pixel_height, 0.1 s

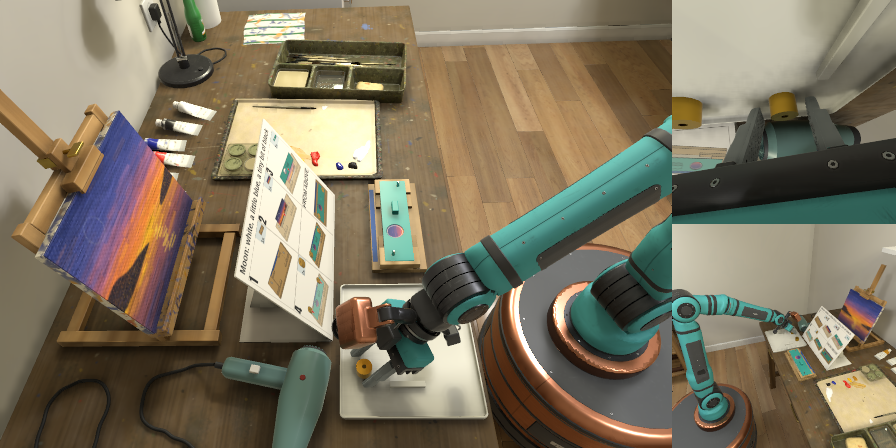R 22 741 279, -61 76 -22, 34 0 -94, 46. Base. Camera 763, -3 78 62, 100 4 0

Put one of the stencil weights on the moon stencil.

R364366023500500500500 B500500500
